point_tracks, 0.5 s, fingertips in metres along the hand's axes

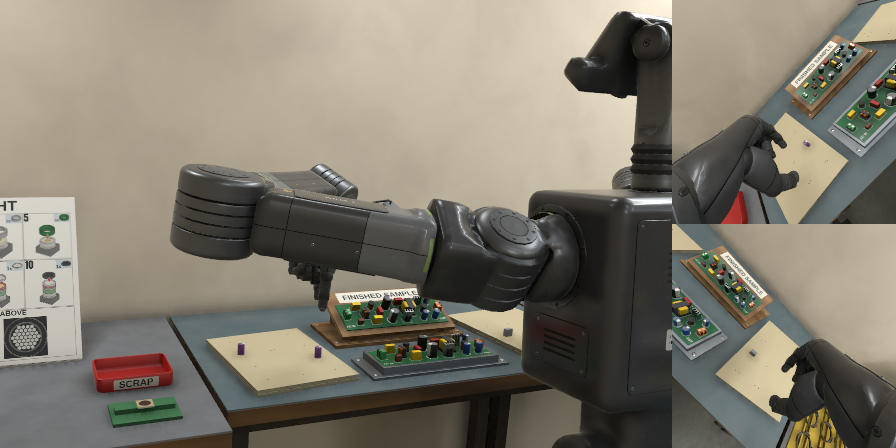R 453 112 1435, -6 98 19, -60 -18 78, 24, tips 15 19 124, 15 74 125, 6 43 74, -10 40 66, -21 39 59. L -26 124 1232, -6 98 20, 17 21 -96, 24, tips 15 -20 124, 15 -74 126, 6 -43 74, -10 -41 66, -22 -40 59. Camera 1301, 6 -98 -19
0: (572.5, 220.0, 1.413)
1: (574.9, 282.7, 1.418)
2: (555.8, 277.1, 1.453)
3 thumb: (0.015, 0.019, 0.124)
4 index: (0.015, 0.074, 0.125)
5 middle: (0.006, 0.043, 0.074)
6 ring: (-0.010, 0.040, 0.066)
7 little: (-0.021, 0.039, 0.059)
10: (323.2, 226.9, 1.208)
11: (321.3, 300.4, 1.211)
12: (317.5, 292.4, 1.253)
13 thumb: (0.015, -0.020, 0.124)
14 index: (0.015, -0.074, 0.126)
15 middle: (0.006, -0.043, 0.074)
16 ring: (-0.010, -0.041, 0.066)
17 little: (-0.022, -0.040, 0.059)

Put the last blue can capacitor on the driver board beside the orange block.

0: (572.5, 220.1, 1.413)
1: (574.9, 282.8, 1.418)
2: (555.7, 277.3, 1.452)
3 thumb: (0.015, 0.020, 0.124)
4 index: (0.014, 0.074, 0.125)
10: (291.0, 228.3, 1.180)
11: (288.6, 303.6, 1.182)
12: (286.9, 295.5, 1.225)
15 middle: (0.006, -0.043, 0.073)
17 little: (-0.021, -0.039, 0.059)
